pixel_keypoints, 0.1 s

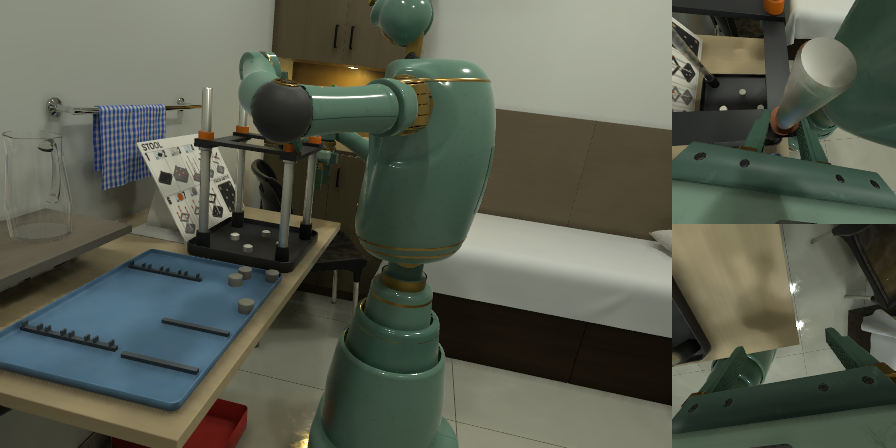R -51 -143 1576, -12 95 29, 19 -27 95, 110. L -111 -192 1075, 21 57 79, 89 23 -40, 37. Base. Camera 1231, 11 -95 -29

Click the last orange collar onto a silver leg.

R488388500 L437322500466384497441376503 B500500500
